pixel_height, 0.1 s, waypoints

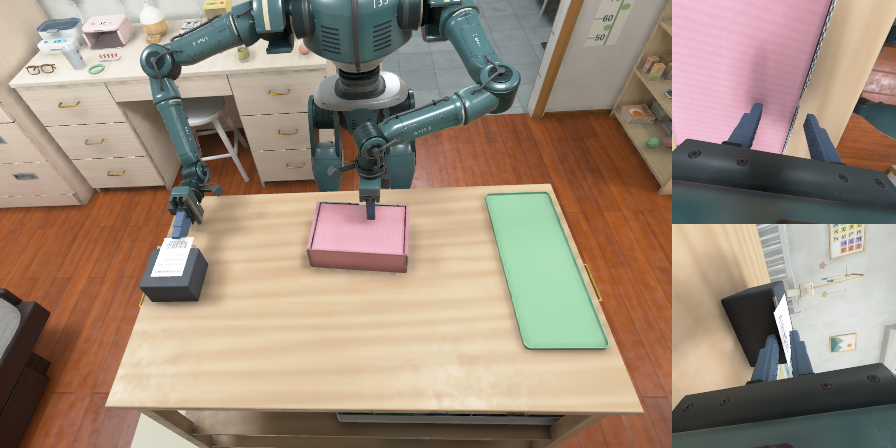R -468 791 630, -3 9 -99, 0 -100 -9, 16. L 22 783 691, 0 100 0, 12 0 99, 54. Base. Camera 867, -7 77 63, 100 9 0

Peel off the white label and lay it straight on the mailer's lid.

R178236077501500500484 L371205083501500500499 B500500500
